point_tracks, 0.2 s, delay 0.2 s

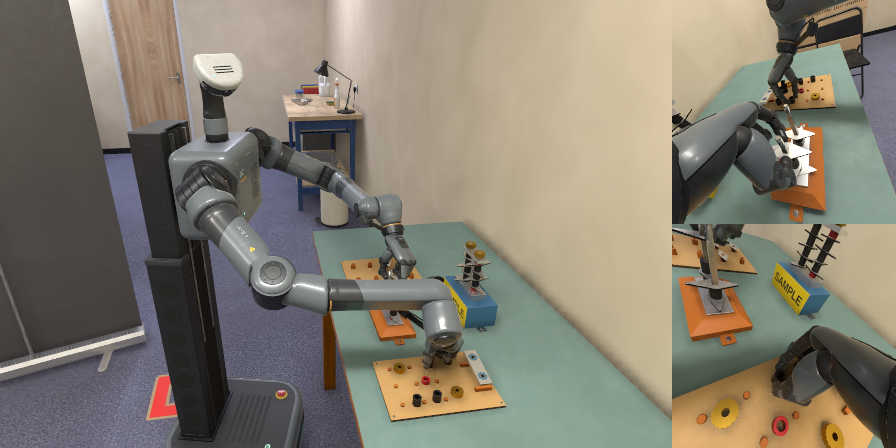R 233 331 1050, -21 84 50, 69 -23 69, 7, tips 17 29 124, 25 61 126, 6 44 75, -13 40 67. L 154 167 1213, -26 94 24, -62 -35 71, 11, tips 18 -27 108, 25 -64 110, 6 -45 64, -14 -43 57. Base. Camera 754, 0 -91 -40
0: (447.6, 323.3, 0.990)
1: (427.6, 361.3, 1.041)
2: (433.5, 356.4, 1.059)
3: (0.017, 0.029, 0.124)
4: (0.025, 0.061, 0.126)
5: (0.006, 0.044, 0.075)
6: (-0.013, 0.040, 0.067)
10: (402.0, 242.9, 1.185)
11: (385.6, 279.9, 1.224)
12: (393.5, 284.8, 1.202)
13: (0.018, -0.027, 0.108)
14: (0.025, -0.064, 0.110)
15: (0.006, -0.045, 0.064)
16: (-0.014, -0.043, 0.057)
base: (0.000, 0.000, 0.000)

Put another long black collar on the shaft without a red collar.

0: (448.5, 317.5, 0.983)
1: (429.1, 355.5, 1.037)
2: (433.5, 351.8, 1.050)
3: (0.019, 0.045, 0.119)
4: (0.024, 0.045, 0.120)
5: (0.006, 0.044, 0.072)
6: (-0.013, 0.040, 0.064)
10: (401.3, 252.6, 1.197)
11: (386.5, 289.8, 1.233)
12: (391.5, 293.0, 1.219)
13: (0.018, -0.030, 0.106)
14: (0.025, -0.058, 0.107)
16: (-0.013, -0.043, 0.057)
